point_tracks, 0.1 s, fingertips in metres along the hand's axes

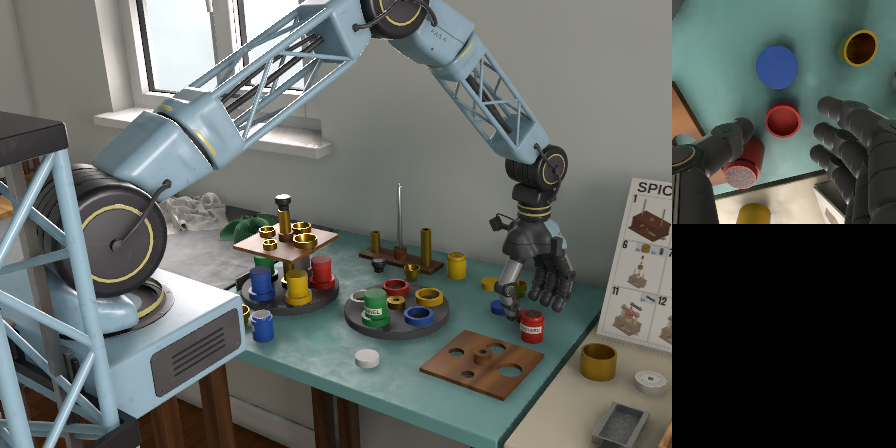R 373 150 1417, 5 93 36, 84 -24 49, 65, tips 0 -45 176, 30 43 178, 0 43 178, -30 43 178. Camera 713, -5 -93 -36
0: (531.3, 243.7, 1.374)
1: (512.8, 307.6, 1.397)
2: (544.0, 294.7, 1.438)
3 thumb: (0.000, -0.045, 0.176)
4 index: (0.030, 0.043, 0.178)
5 middle: (0.000, 0.043, 0.178)
6 ring: (-0.030, 0.043, 0.178)

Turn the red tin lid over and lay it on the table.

0: (530.8, 251.4, 1.379)
1: (515.0, 313.8, 1.405)
2: (540.9, 302.9, 1.440)
3 thumb: (0.000, -0.036, 0.176)
4 index: (0.030, 0.034, 0.178)
5 middle: (0.000, 0.034, 0.178)
6 ring: (-0.030, 0.034, 0.178)
